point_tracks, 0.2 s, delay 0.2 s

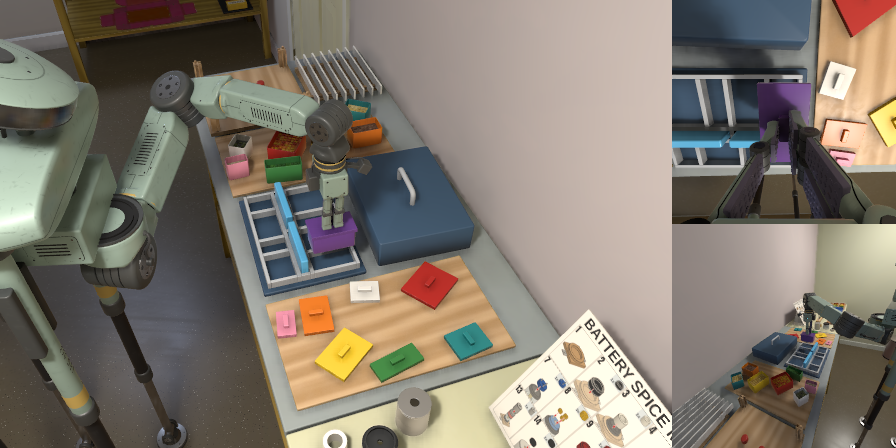R -11 -13 1331, 1 71 70, 28 67 -68, 10. Base. Camera 1082, -1 -71 -70
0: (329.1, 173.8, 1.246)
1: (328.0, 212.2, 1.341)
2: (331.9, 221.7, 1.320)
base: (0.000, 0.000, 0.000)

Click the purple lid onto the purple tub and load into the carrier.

0: (328.8, 183.3, 1.264)
1: (328.8, 222.1, 1.355)
2: (331.4, 228.4, 1.341)
